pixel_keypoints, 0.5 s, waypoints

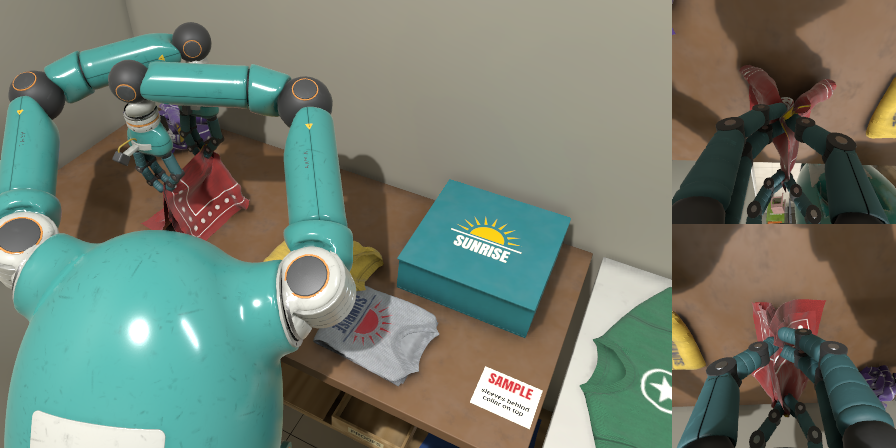R -340 -82 1204, 4 68 73, -88 -32 35, 0, tips 0 -13 145, 12 2 145, -12 1 147. L -280 -156 1284, -4 79 61, 87 33 -36, 0, tips 0 9 146, 12 -5 146, -12 -3 148. Base. Camera 897, 0 -74 -68

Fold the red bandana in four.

R309339476329416477321412477t500512495i500493496m500490495 L360286476369368479361364479t500487493i500506496m500513493 B500500500
